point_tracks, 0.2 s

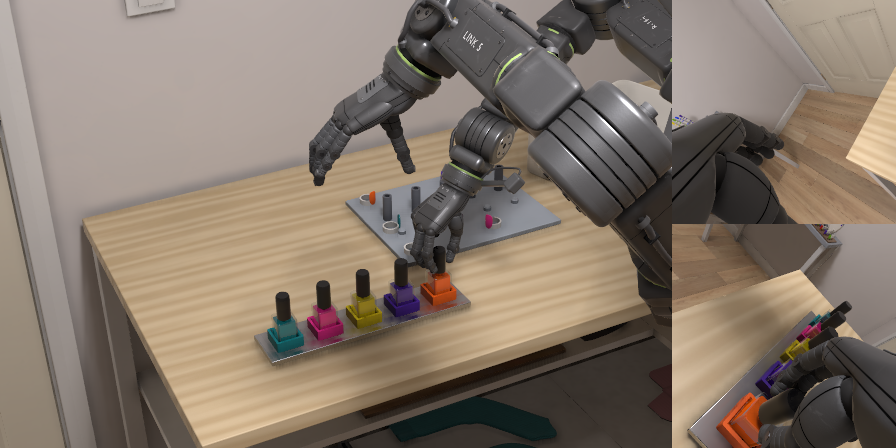R 159 56 1708, 6 86 51, -83 33 -45, 22, tips 12 22 104, 20 58 105, 4 56 105, -8 35 48, -18 34 43. L 32 -63 1254, 4 86 50, 100 -5 -1, 81, tips 13 10 103, 18 -89 104, 3 -90 105, -11 -90 102, -24 -88 86. Base. Camera 993, -4 -86 -51
0: (438.2, 190.8, 1.647)
1: (450.2, 254.8, 1.718)
2: (428.2, 264.2, 1.699)
3: (0.012, 0.022, 0.104)
4: (0.020, 0.058, 0.105)
5: (0.004, 0.056, 0.105)
6: (-0.008, 0.035, 0.048)
7: (-0.018, 0.034, 0.043)
10: (359.8, 66.5, 1.193)
11: (408.1, 164.5, 1.253)
12: (318.3, 168.6, 1.254)
13: (0.013, 0.010, 0.103)
14: (0.018, -0.089, 0.104)
15: (0.003, -0.090, 0.105)
16: (-0.011, -0.090, 0.102)
17: (-0.024, -0.088, 0.086)
base: (0.000, 0.000, 0.000)

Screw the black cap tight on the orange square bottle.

0: (437.1, 189.7, 1.647)
1: (443.6, 252.4, 1.723)
2: (430.0, 265.1, 1.693)
5: (0.004, 0.057, 0.105)
6: (-0.008, 0.035, 0.049)
10: (359.8, 66.5, 1.193)
11: (408.0, 164.6, 1.253)
12: (318.2, 168.7, 1.254)
